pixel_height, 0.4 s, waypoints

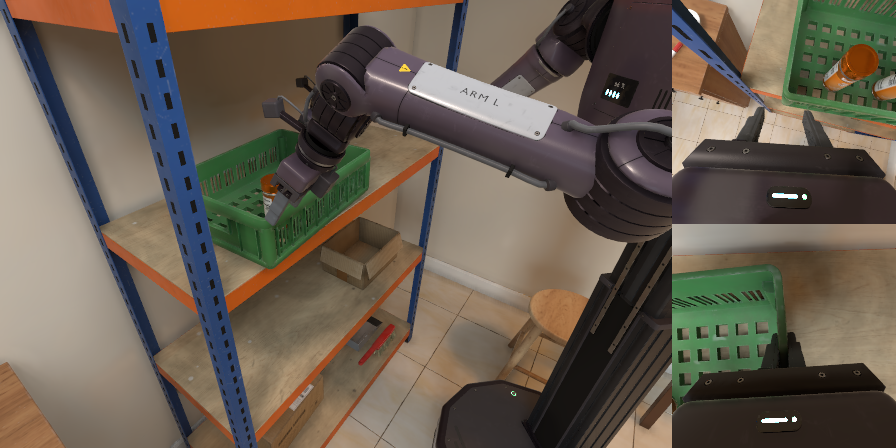R -86 388 994, -40 88 26, 54 0 84, 10. L -86 318 536, -46 86 23, 46 0 89, 55. Camera 941, 0 55 84, 100 0 0

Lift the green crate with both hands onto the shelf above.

R296141553500508500520 L282206625500500500500
